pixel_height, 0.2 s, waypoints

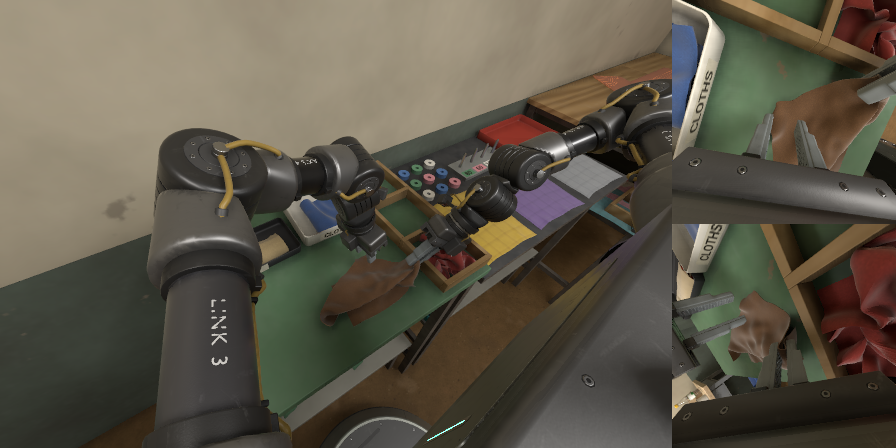R 206 563 409, -58 80 -15, 76 60 25, 9. L 96 572 434, 22 97 12, 63 -5 -78, 30. Base. Camera 615, 3 74 67, 100 -5 0

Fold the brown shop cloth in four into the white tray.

R413259052500500500496 L364251043500501500500
